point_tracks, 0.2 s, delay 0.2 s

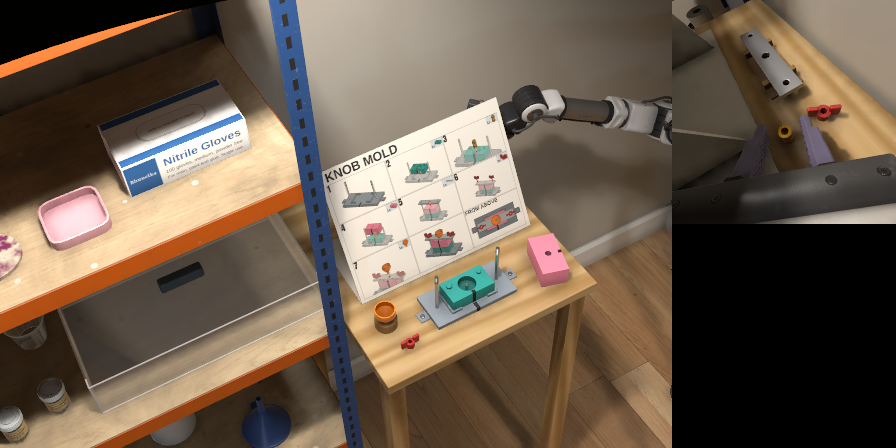R 271 -141 2196, -69 55 48, -11 -73 67, 38. Base. Camera 1611, -9 -66 -75
0: (492.9, 131.0, 2.138)
1: (455.4, 170.7, 2.176)
2: (450.5, 153.4, 2.215)
base: (0.000, 0.000, 0.000)

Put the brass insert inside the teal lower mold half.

0: (491.5, 132.4, 2.142)
1: (452.8, 167.4, 2.190)
2: (450.4, 159.1, 2.209)
